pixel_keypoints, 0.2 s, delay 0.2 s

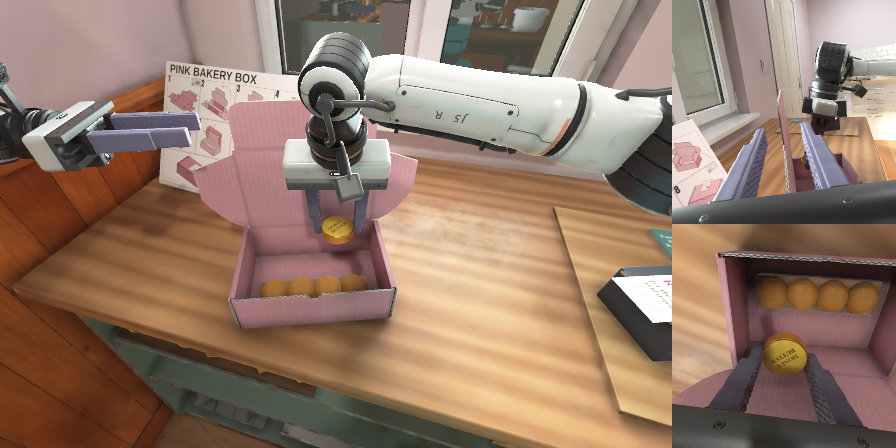R 3 0 509, 1 54 84, -100 0 1, 54. L -213 -134 431, 100 -6 7, 9 64 -76, 44. Base. Camera 455, 0 -75 -66

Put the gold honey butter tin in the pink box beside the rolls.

R431430514462497517424501507 B500500500
